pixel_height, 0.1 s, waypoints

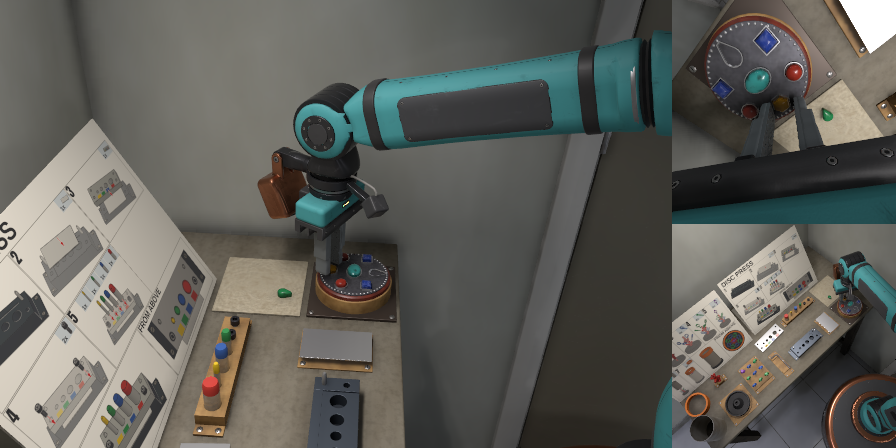R 7 560 772, 0 100 0, -54 0 -84, 23. Camera 619, 2 54 84, 100 -3 0

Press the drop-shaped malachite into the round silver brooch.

R303259064500487500500
